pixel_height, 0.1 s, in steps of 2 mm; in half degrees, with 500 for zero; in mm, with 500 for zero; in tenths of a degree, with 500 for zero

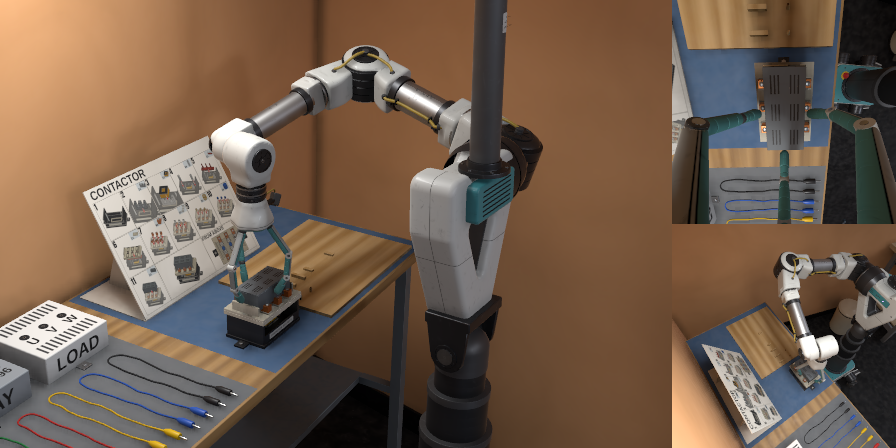R -149 957 1742, 1 100 1, 49 0 -87, 79, tips 0 -46 199, 40 23 199, -39 23 199. Base. Camera 1886, 1 42 91, 100 -2 0

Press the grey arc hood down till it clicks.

R253281472500500500501t500500500i500500500m500500500 B500500500
